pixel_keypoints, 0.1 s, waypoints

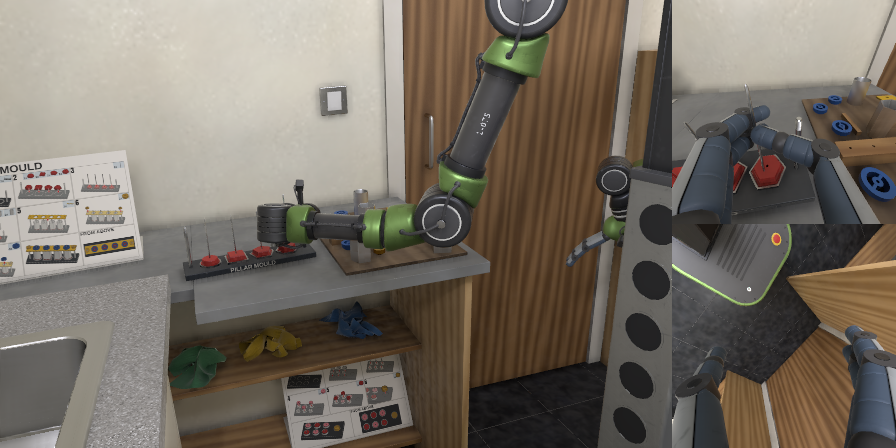R 628 110 1266, -20 86 48, -89 -37 28, 126, tips 0 -75 146, 12 74 147, -12 74 147. L -100 -30 1332, -20 -13 97, 98 0 20, 0, tips 0 -21 124, 12 -24 149, -12 -24 149. Base. Camera 1384, -6 -94 -33

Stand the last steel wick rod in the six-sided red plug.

R787504500796587500733551501t500500500i500500500m500500500 L465494510465484510454484509t500499500i500504500m500504499 B500501500
